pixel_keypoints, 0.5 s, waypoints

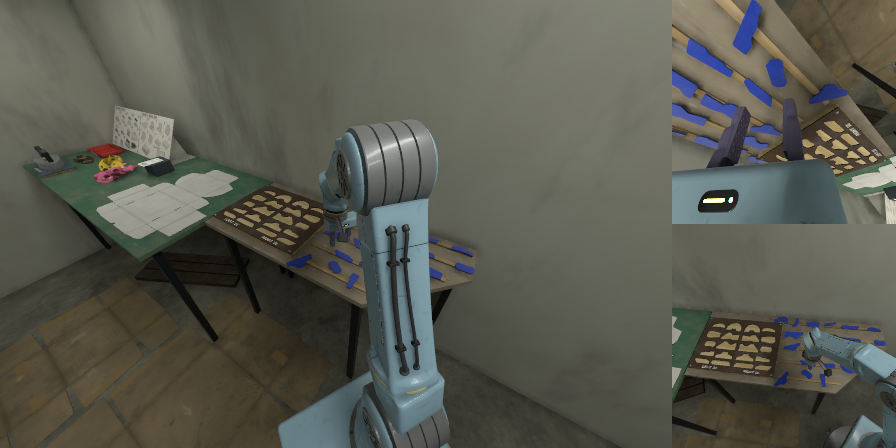R -6 55 694, -4 83 56, -91 20 -37, 40. Head -26 38. Camera 620, 0 -79 -62

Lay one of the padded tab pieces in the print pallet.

R497518650502558626486562628
